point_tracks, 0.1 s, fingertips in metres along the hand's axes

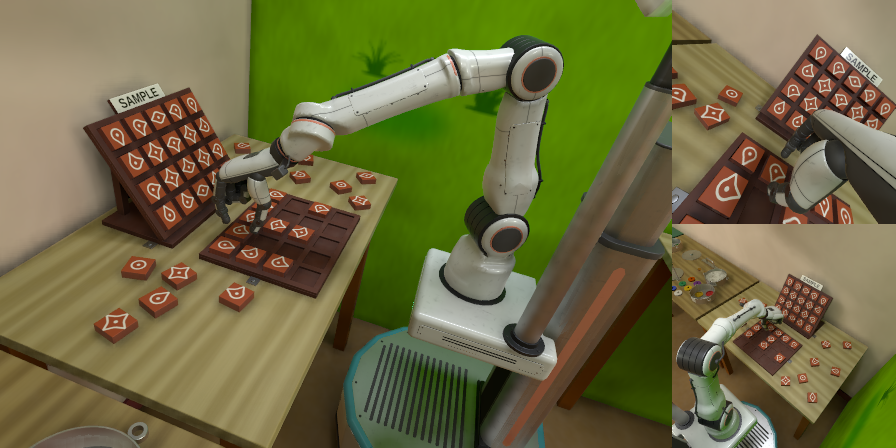R -219 -7 960, -17 82 55, -94 -31 17, 31, tips 21 30 177, 21 101 178, 9 64 89, -14 60 80, -31 60 72. Base. Camera 602, 14 -83 -55
0: (241.4, 173.4, 0.894)
1: (248.7, 223.5, 0.956)
2: (228.6, 216.5, 0.964)
3 thumb: (0.021, 0.030, 0.177)
4 index: (0.021, 0.101, 0.178)
5 middle: (0.009, 0.064, 0.089)
6 ring: (-0.014, 0.060, 0.080)
7 little: (-0.031, 0.060, 0.072)
base: (0.000, 0.000, 0.000)

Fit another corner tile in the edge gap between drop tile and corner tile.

0: (245.3, 161.9, 0.897)
1: (253.6, 212.9, 0.958)
2: (231.9, 205.1, 0.969)
3 thumb: (0.021, 0.027, 0.177)
4 index: (0.021, 0.107, 0.178)
5 middle: (0.009, 0.061, 0.099)
6 ring: (-0.014, 0.058, 0.085)
7 little: (-0.031, 0.058, 0.076)
